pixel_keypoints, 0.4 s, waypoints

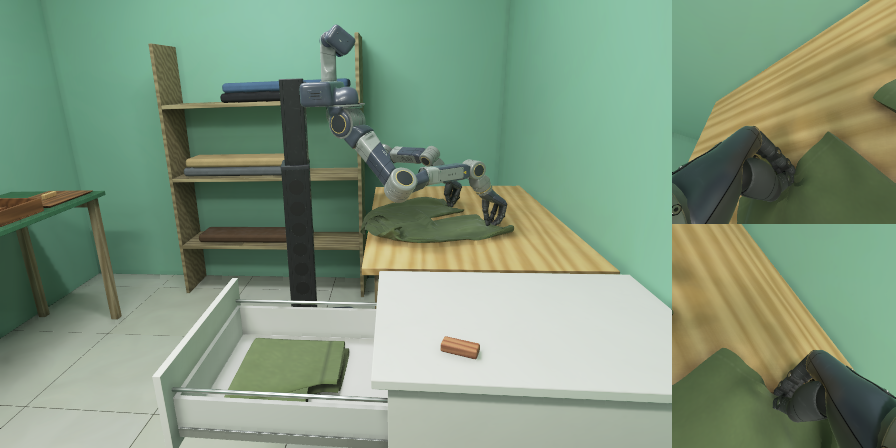R 587 -8 1709, -3 96 28, 95 -6 30, 0, tips 15 38 126, 21 52 126, 4 51 126, -13 47 122, -27 49 109. L 504 -88 1966, -3 96 29, -97 4 -22, 0, tips 15 -40 124, 22 -48 125, 6 -48 125, -12 -47 122, -28 -49 109. Base. Camera 747, -4 -95 -30

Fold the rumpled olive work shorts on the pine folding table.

R657447500651494499655493499t504536483i499480491m501490495r500501500l500500500 L617425500611467499617467500t504471485i497517492m498509495r500500500l500499500 B500500500
